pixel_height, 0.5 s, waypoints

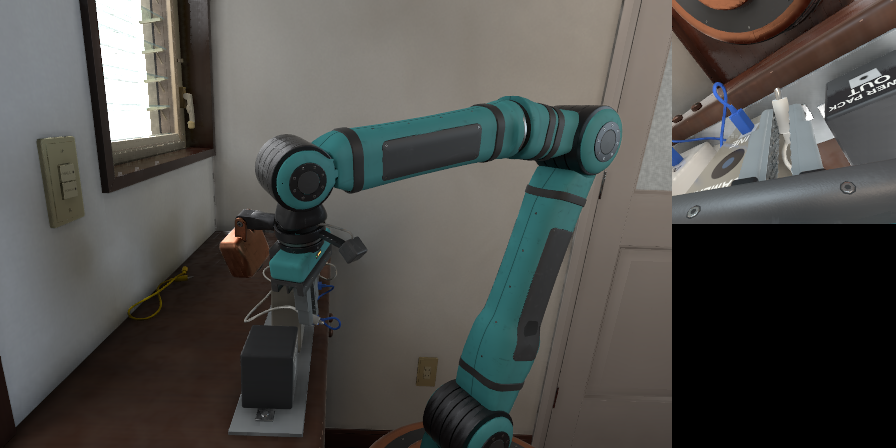R -31 294 550, 9 98 19, -32 21 -92, 11. Camera 390, 1 27 96, 100 -4 0

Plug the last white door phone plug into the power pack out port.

R333319085496387479489
